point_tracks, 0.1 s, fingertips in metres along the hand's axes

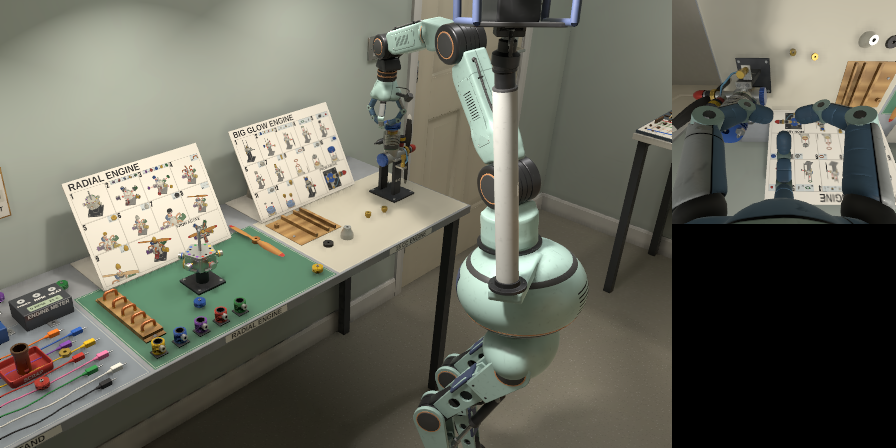R 150 -308 2221, -2 87 49, -96 11 -24, 28, tips 0 -22 133, 19 11 133, -19 11 133. Base. Camera 1871, 2 -88 -48
0: (385.3, 87.4, 2.162)
1: (390.2, 123.9, 2.226)
2: (375.8, 125.1, 2.215)
3 thumb: (0.000, -0.022, 0.133)
4 index: (0.019, 0.011, 0.133)
5 middle: (-0.019, 0.011, 0.133)
base: (0.000, 0.000, 0.000)

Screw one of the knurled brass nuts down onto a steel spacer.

0: (380.2, 103.8, 2.156)
1: (385.3, 140.0, 2.220)
2: (370.9, 141.2, 2.208)
